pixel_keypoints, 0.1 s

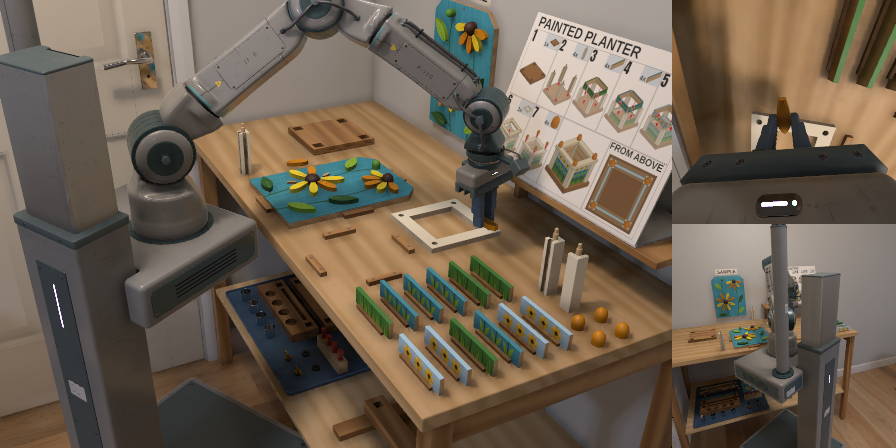R 286 -12 1422, 8 85 52, -78 38 -50, 19. Base. Camera 739, -1 -88 -48

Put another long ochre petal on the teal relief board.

R621389518623468514617473520 B500500500
